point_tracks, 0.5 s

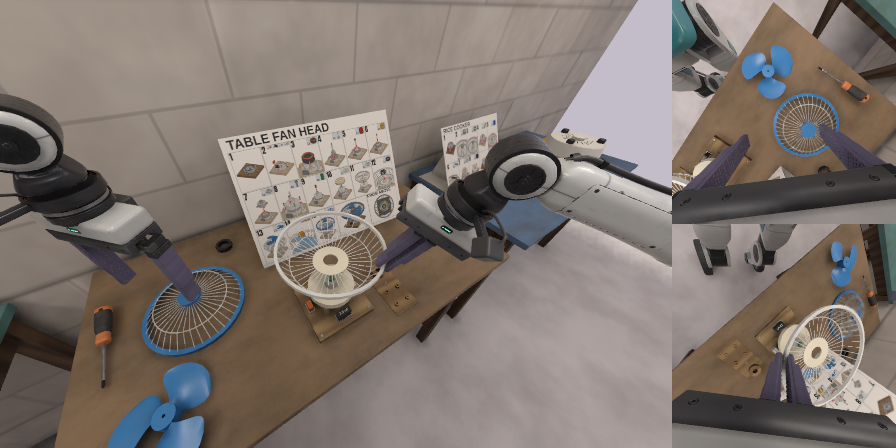R 98 75 444, -45 55 71, -84 -52 -13, 8. L -311 103 391, 0 73 68, -97 -16 17, 128. Base. Camera 571, 0 -73 -68
0: (429.4, 228.9, 0.360)
1: (390.1, 264.6, 0.446)
2: (378.6, 257.5, 0.442)
10: (109.6, 233.9, 0.309)
11: (122.0, 273.7, 0.403)
12: (193.2, 291.1, 0.378)
base: (0.000, 0.000, 0.000)

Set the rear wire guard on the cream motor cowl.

0: (424.5, 238.8, 0.370)
1: (386.6, 270.3, 0.458)
2: (378.5, 265.6, 0.455)
